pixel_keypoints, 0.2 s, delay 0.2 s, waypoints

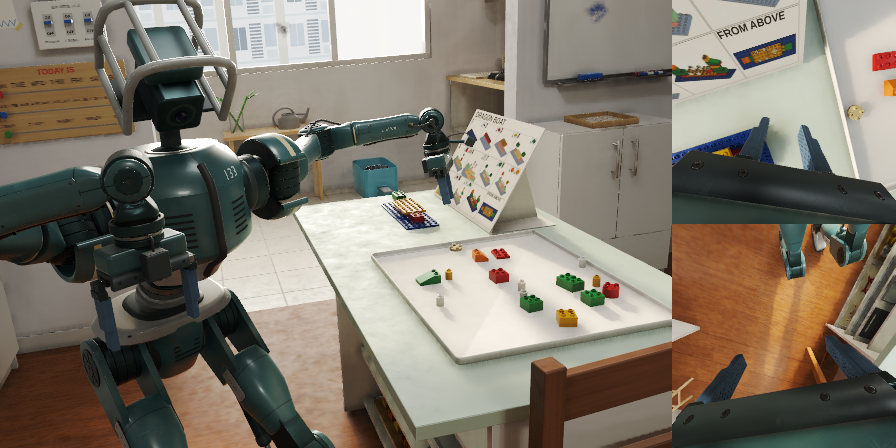R -249 137 859, 7 95 31, 72 -26 65, 110. L 297 -71 1661, 25 94 24, -32 31 -90, 41. Base. Camera 558, -7 -95 -31

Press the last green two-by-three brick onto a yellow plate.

R305523500 L632406429635481429644471427 B500500500
